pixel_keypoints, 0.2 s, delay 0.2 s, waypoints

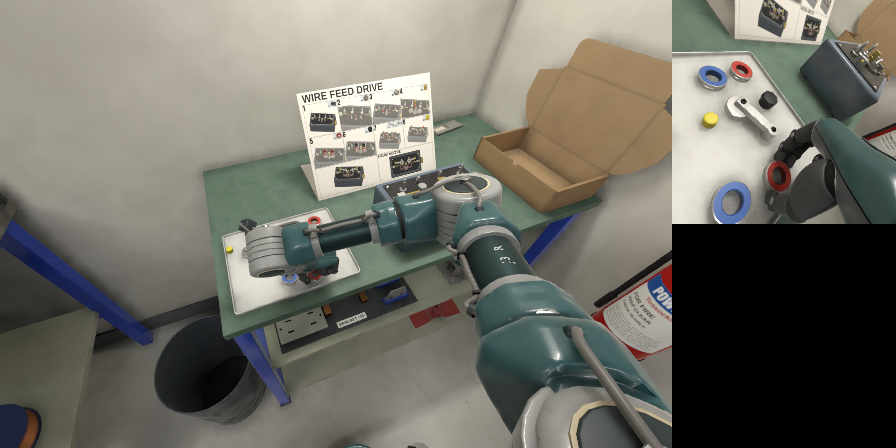R -48 115 669, 1 68 74, 69 -54 49, 33, tips 15 21 125, 24 69 126, 7 69 125, -10 40 66, -21 40 59. Camera 1441, 0 -67 -74

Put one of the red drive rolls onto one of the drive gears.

R475523501473578506485564495t500503499i500497499m500496500r500500500l499500499
